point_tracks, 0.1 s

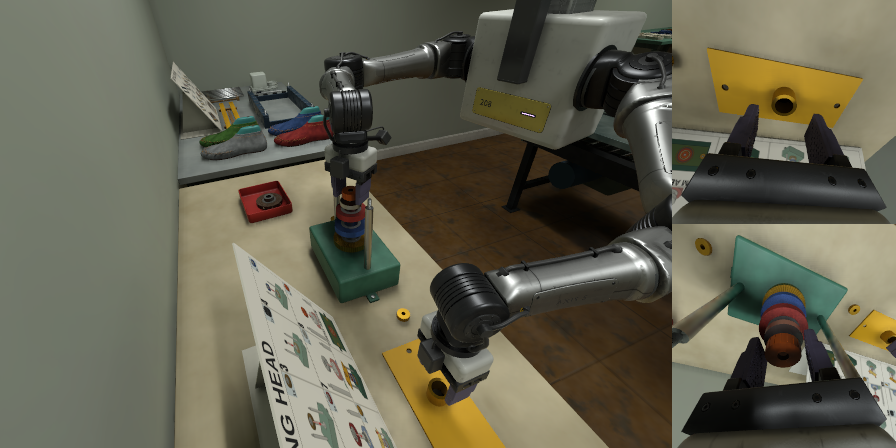R 32 -68 689, 4 80 60, 81 33 -49, 48. L 170 236 504, 4 80 60, 36 55 -76, 58. Base. Camera 572, -4 -80 -60
0: (349.3, 138.0, 0.617)
1: (337.1, 187.1, 0.706)
2: (363.2, 196.0, 0.672)
10: (457.8, 326.6, 0.433)
11: (459.1, 396.6, 0.475)
12: (428.7, 351.7, 0.534)
base: (0.000, 0.000, 0.000)

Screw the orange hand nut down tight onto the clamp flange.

0: (349.4, 138.0, 0.617)
1: (334.2, 191.0, 0.693)
2: (365.6, 191.9, 0.685)
10: (457.8, 326.7, 0.432)
11: (459.1, 396.7, 0.474)
12: (428.6, 351.8, 0.533)
